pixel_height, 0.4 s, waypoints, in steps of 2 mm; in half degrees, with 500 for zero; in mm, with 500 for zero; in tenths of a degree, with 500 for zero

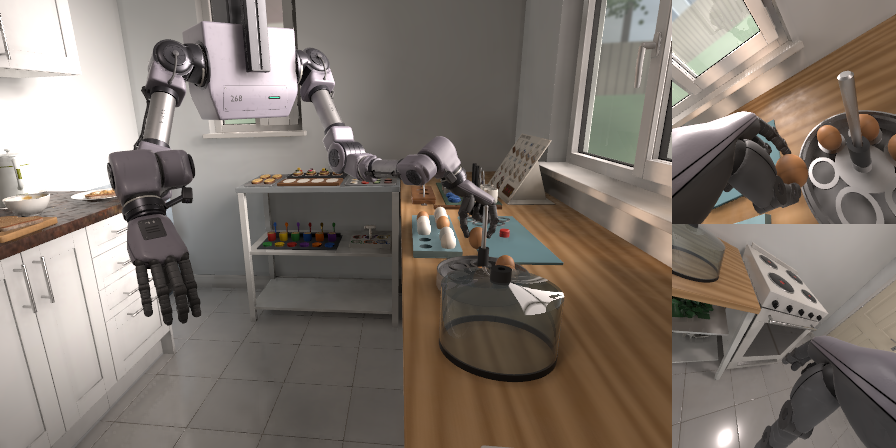R -267 290 616, 0 100 0, 60 0 -80, 96, tips 15 -12 123, 26 105 124, 5 106 125, -16 106 122, -40 102 103. L 346 319 1006, -2 100 -7, -100 -2 -2, 22, tips 15 -21 124, 23 -72 126, 5 -45 62, -12 -43 55, -28 -40 51. Base. Camera 1276, -1 27 96, 100 4 0

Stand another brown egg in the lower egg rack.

R177298493500500500500 L481241471499512500485t501486497i499515496m500501501r500500500l500500500 B500500500
